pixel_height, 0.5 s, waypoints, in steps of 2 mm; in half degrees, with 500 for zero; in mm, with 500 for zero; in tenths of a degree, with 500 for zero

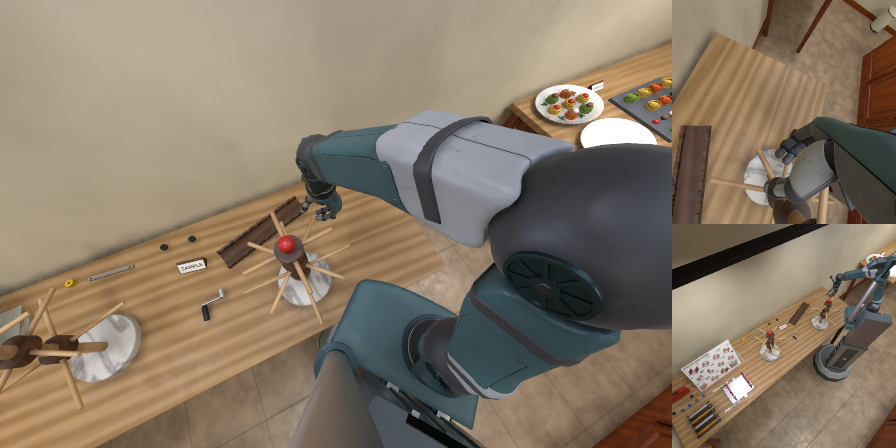R -65 556 299, -60 80 -1, 80 60 0, 32, tips 15 23 125, 24 70 125, 7 71 126. Base. Camera 1737, 0 90 43, 100 0 0

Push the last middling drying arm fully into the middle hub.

R301223638500441501514t500493500i500507500m500507500
